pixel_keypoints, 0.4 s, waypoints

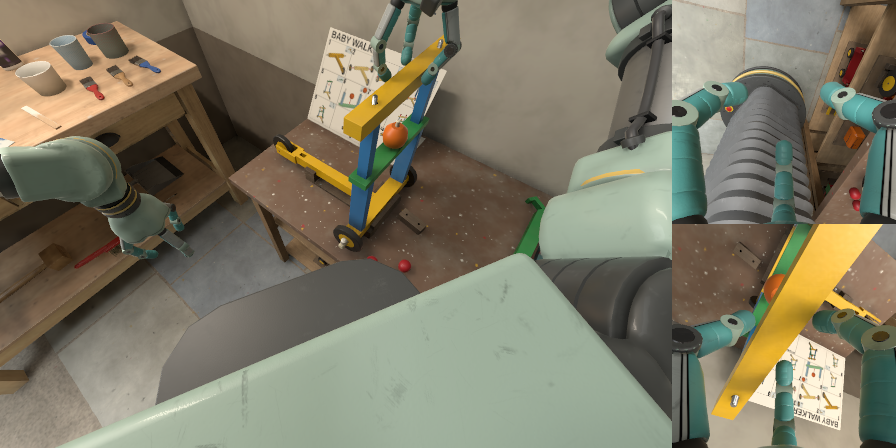R 116 -256 413, 0 52 86, -79 -53 32, 57, tips 0 -37 147, 31 18 147, -31 18 147. L -360 43 556, 0 51 86, -3 -86 51, 70, tips 0 43 147, 37 -21 146, -36 -21 147. Base. Camera 648, 0 -51 -86

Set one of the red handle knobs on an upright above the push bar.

R609086342601220382557201385t500500500i500500500m501500499 L300484500343500503330558497t500500500i500500500m500500500 B500500500
